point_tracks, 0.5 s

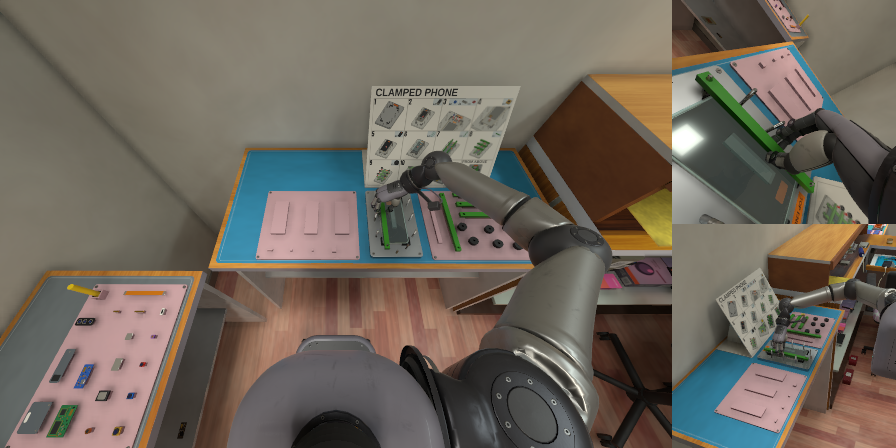R 144 -39 686, -2 53 85, -100 -1 -1, 10, tips 13 26 105, 21 49 106, 6 49 106, -8 36 47. Base. Head 0 59. Camera 602, 0 -51 -86
0: (390.9, 183.7, 0.584)
1: (386.8, 210.2, 0.686)
2: (376.9, 210.1, 0.685)
3: (0.013, 0.026, 0.105)
4: (0.021, 0.049, 0.106)
5: (0.006, 0.049, 0.106)
6: (-0.008, 0.036, 0.047)
base: (0.000, 0.000, 0.000)
head: (0.002, 1.029)

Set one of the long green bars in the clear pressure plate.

0: (394.1, 176.1, 0.559)
1: (391.0, 204.8, 0.661)
2: (377.6, 204.6, 0.660)
3: (0.013, 0.023, 0.104)
4: (0.021, 0.056, 0.105)
5: (0.006, 0.056, 0.105)
6: (-0.008, 0.035, 0.049)
